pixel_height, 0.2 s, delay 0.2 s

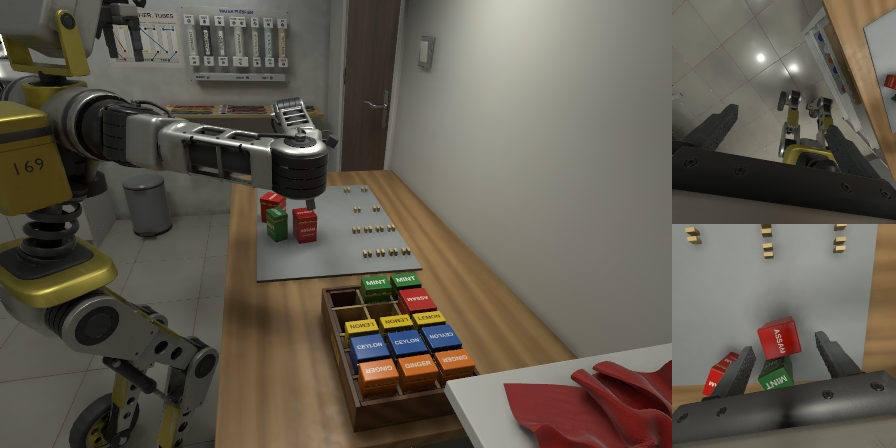R -60 381 846, 16 99 5, 34 -1 -94, 76. L -569 96 1118, 0 100 0, 84 0 -55, 110. Base. Camera 507, 2 47 88, 100 -4 0

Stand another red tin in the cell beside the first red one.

R304199116501496499500 L125054411 B500500500
